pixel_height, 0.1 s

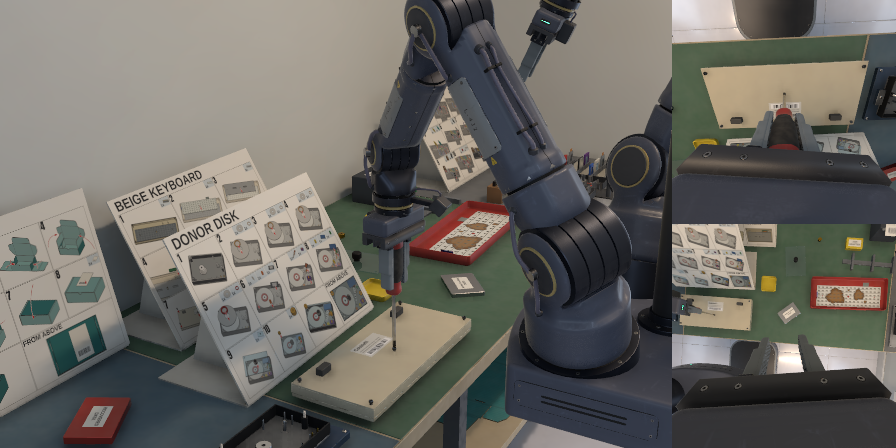R 344 291 1617, -36 92 16, 40 -1 92, 38. L 85 585 1348, 1 100 0, -64 1 -77, 29. Base. Camera 754, -1 34 94, 100 2 0

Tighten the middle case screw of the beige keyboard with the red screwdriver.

R524070463 L393275173500476500471 B500500500
